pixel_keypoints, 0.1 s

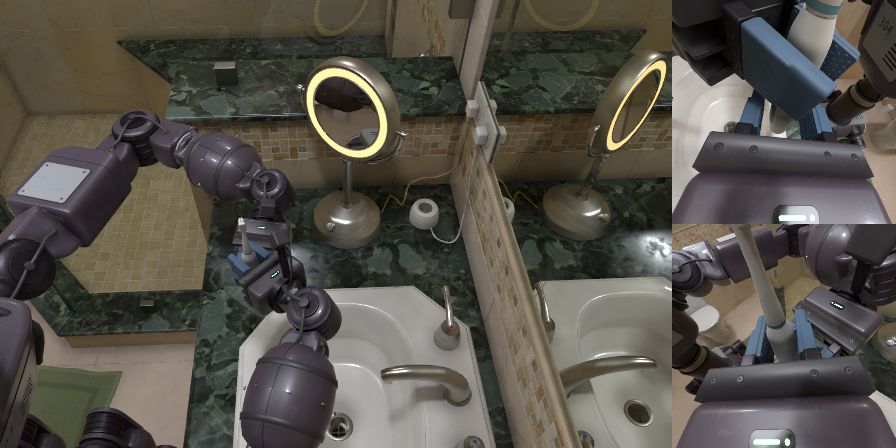R -153 59 962, -70 -46 55, 71 -55 44, 28. L -142 96 999, -15 90 -41, -99 -12 9, 43. Camera 1087, 1 -64 -77

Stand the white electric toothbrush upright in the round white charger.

R455606500405555507414545494 L431493496400580496435587496
